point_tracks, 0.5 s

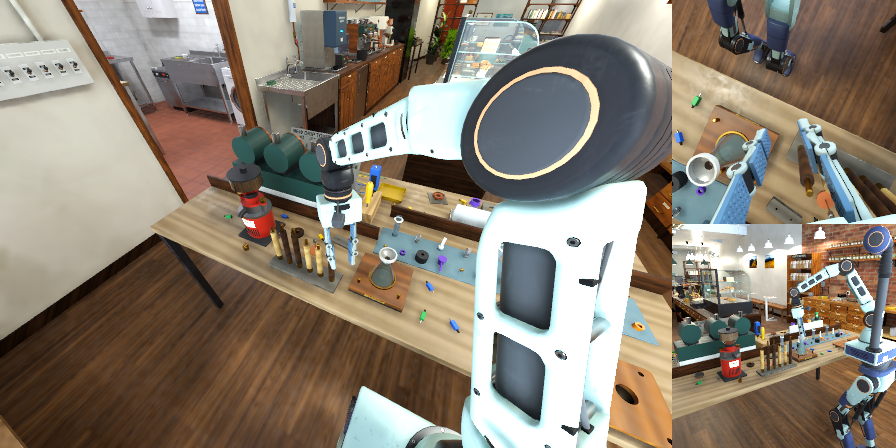R 16 92 604, 6 85 52, -97 18 -18, 40. Base. Head 25 44. Camera 724, 0 -72 -69
0: (338.7, 218.9, 0.542)
1: (351.7, 255.0, 0.609)
2: (330.3, 259.6, 0.598)
base: (0.000, 0.000, 0.000)
head: (0.437, 0.768)

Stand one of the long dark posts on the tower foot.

0: (329.3, 207.6, 0.577)
1: (339.9, 237.6, 0.664)
2: (320.0, 240.9, 0.654)
